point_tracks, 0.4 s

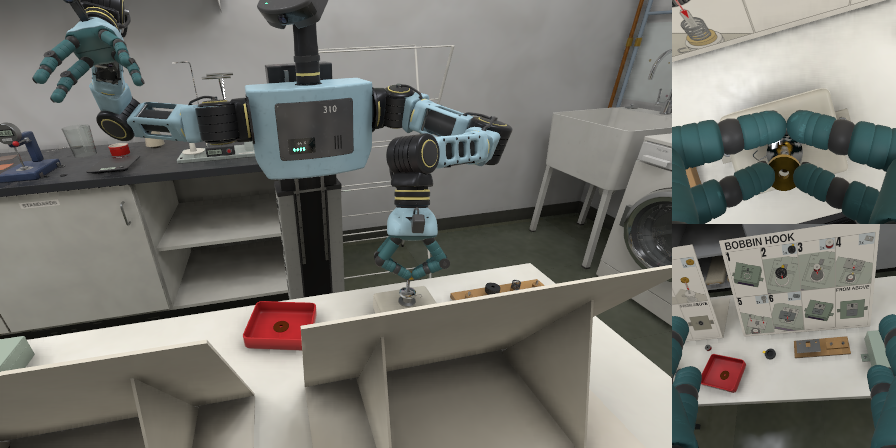R -397 -237 582, 25 83 -51, -97 24 -8, 112, tips 19 -66 131, 19 66 131, -19 66 131, -19 -66 131. L 130 103 627, 0 99 10, -100 -1 10, 0, tips 19 9 106, 19 -7 106, -19 -13 109, -19 14 109. Base. Camera 485, -4 -89 -46
0: (97.1, 35.2, 0.642)
1: (131.6, 68.5, 0.587)
2: (48.6, 85.3, 0.576)
3: (0.019, -0.066, 0.131)
4: (0.019, 0.066, 0.131)
5: (-0.019, 0.066, 0.131)
6: (-0.019, -0.066, 0.131)
10: (410.8, 213.5, 0.614)
11: (403.8, 281.9, 0.627)
12: (415.4, 282.1, 0.626)
13: (0.019, 0.009, 0.106)
14: (0.019, -0.007, 0.106)
15: (-0.019, -0.013, 0.109)
16: (-0.019, 0.014, 0.109)
base: (0.000, 0.000, 0.000)

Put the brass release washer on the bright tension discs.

10: (410.3, 217.4, 0.618)
11: (403.3, 285.3, 0.631)
12: (414.9, 285.5, 0.629)
13: (0.019, 0.009, 0.107)
14: (0.019, -0.007, 0.105)
15: (-0.019, -0.007, 0.105)
16: (-0.019, 0.008, 0.105)
